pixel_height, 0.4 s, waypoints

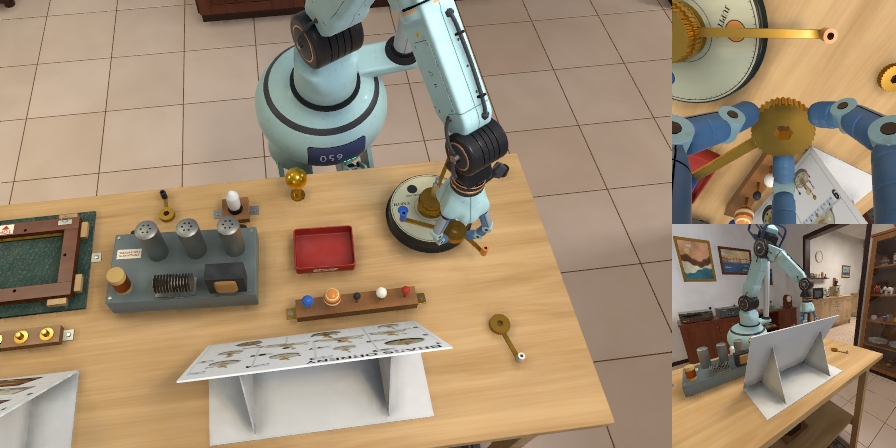R 231 974 585, 4 100 -1, 15 -2 -99, 41, tips 0 -29 146, 25 14 145, -25 14 145. Base. Camera 1128, 0 85 52, 100 0 0

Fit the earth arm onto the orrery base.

R439170176501449499485t500515494i481489492m520489491
